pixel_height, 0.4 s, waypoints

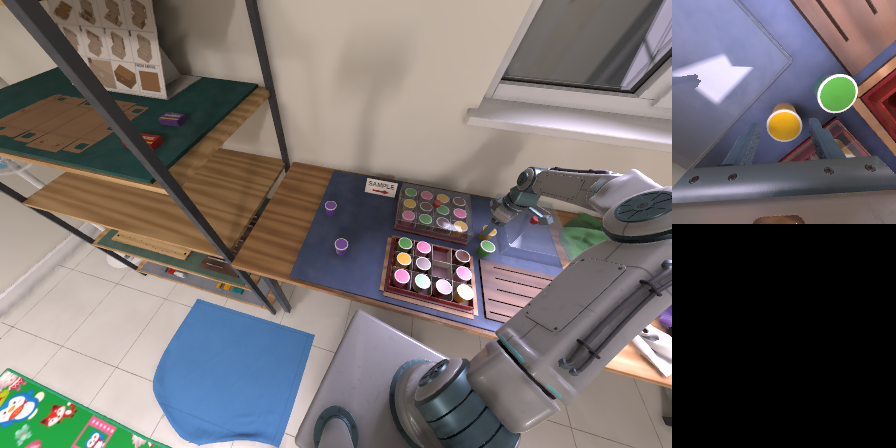R 555 651 461, 0 100 0, -82 0 -57, 62. Base. Camera 724, 0 81 59, 100 0 0

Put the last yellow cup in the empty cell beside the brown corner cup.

R489229063 B500500500
